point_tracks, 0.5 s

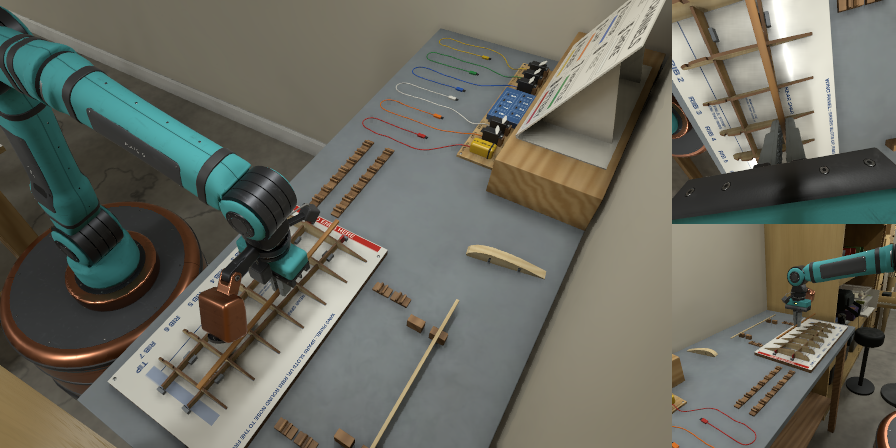R -97 110 860, 5 62 78, 83 41 -38, 7. Camera 823, -4 -63 -77
0: (269.6, 245.4, 0.766)
1: (274.1, 281.7, 0.865)
2: (286.1, 288.6, 0.855)

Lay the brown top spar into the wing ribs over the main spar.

0: (235.1, 234.2, 0.816)
1: (244.7, 270.1, 0.914)
2: (252.9, 274.9, 0.907)
